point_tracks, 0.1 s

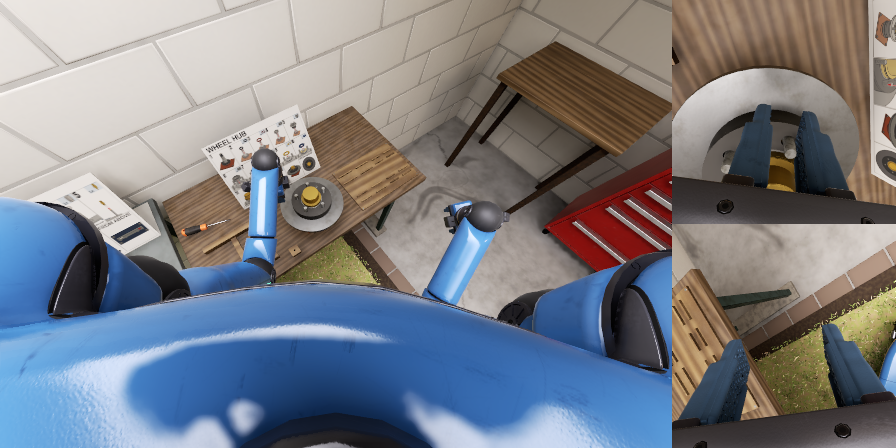R 383 -13 741, 18 1 98, 21 98 -5, 60. L -211 -105 851, -5 33 94, -21 -93 31, 22. Base. Camera 917, 0 -40 -92
0: (465.0, 217.6, 0.623)
1: (448.0, 207.3, 0.743)
2: (453.8, 230.7, 0.739)
10: (272.7, 179.3, 0.738)
11: (278.8, 190.5, 0.858)
12: (280.2, 200.4, 0.844)
base: (0.000, 0.000, 0.000)

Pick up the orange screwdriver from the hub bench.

0: (464.8, 217.4, 0.623)
1: (447.8, 207.1, 0.743)
2: (453.6, 230.7, 0.739)
10: (257.9, 186.2, 0.712)
11: (264.3, 194.6, 0.832)
12: (267.3, 204.9, 0.823)
